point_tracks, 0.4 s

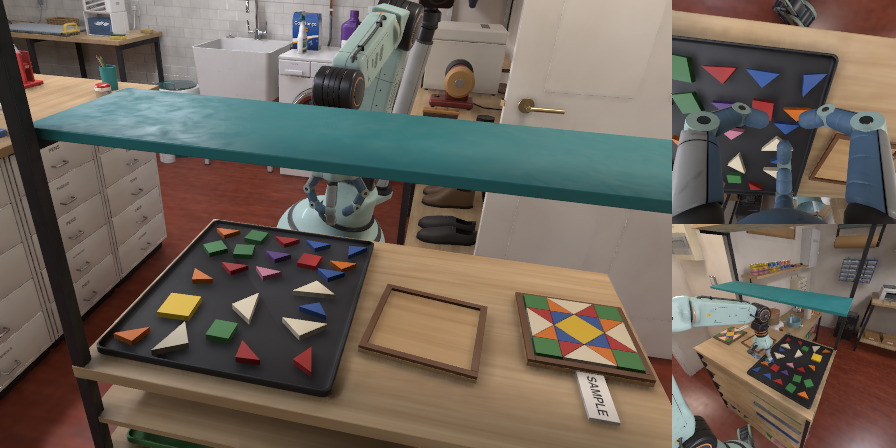R -5 -13 983, -4 88 47, 80 31 -51, 37, tips 0 -27 133, 22 13 132, -23 13 132. Base. Camera 547, 4 -88 -47
0: (334.9, 159.0, 0.927)
1: (321.2, 212.0, 0.998)
2: (344.1, 220.6, 0.969)
3: (0.000, -0.027, 0.133)
4: (0.022, 0.013, 0.132)
5: (-0.023, 0.013, 0.132)
base: (0.000, 0.000, 0.000)

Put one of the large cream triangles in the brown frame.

0: (333.7, 172.0, 0.941)
1: (320.1, 223.3, 1.011)
2: (342.9, 232.2, 0.982)
3: (0.000, -0.026, 0.133)
4: (0.023, 0.014, 0.133)
5: (-0.023, 0.014, 0.133)
